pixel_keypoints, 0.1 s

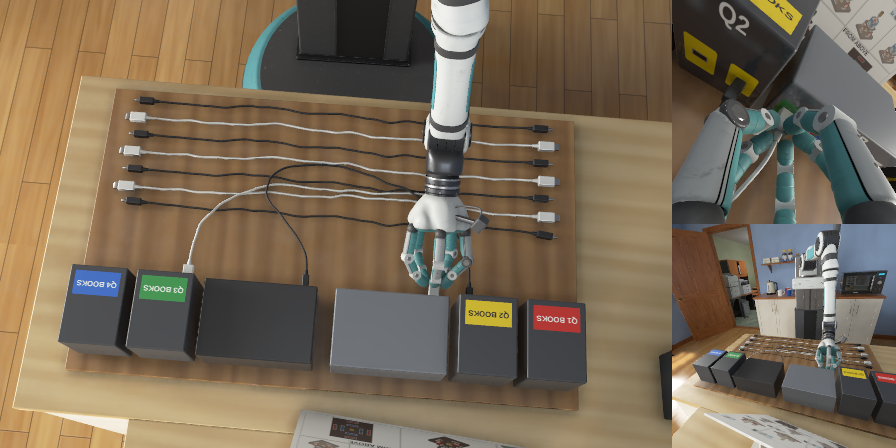R 167 95 1389, -7 98 20, -94 -13 32, 19, tips 0 -20 145, 13 -5 142, 10 13 144, -8 14 144, -19 -6 145. Base. Camera 1412, 0 -31 -95

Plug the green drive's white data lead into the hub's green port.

R602475501615581498578573504t500488501i517495505m508511502r489512503l487495502 B500500500
